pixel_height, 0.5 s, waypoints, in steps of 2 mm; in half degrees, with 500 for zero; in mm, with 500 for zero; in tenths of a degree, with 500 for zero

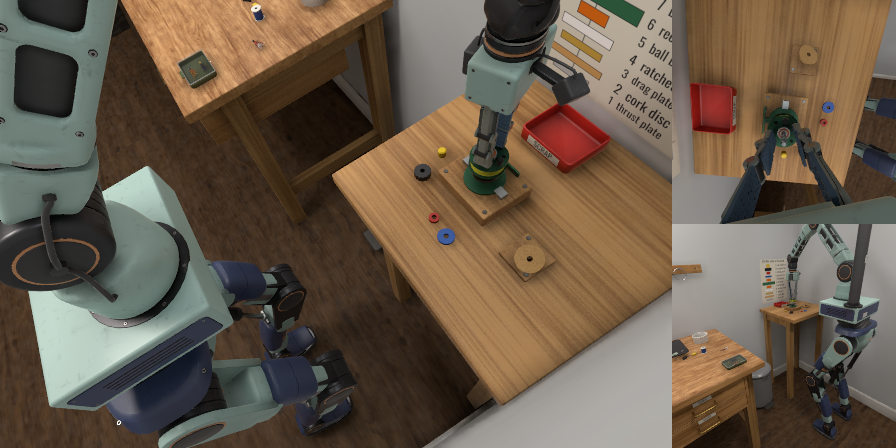R 129 538 390, -1 100 -1, -61 -1 -79, 32. Base. Camera 1479, -17 87 46, 98 19 0

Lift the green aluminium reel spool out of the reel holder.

R489148466500500500490 B499500500
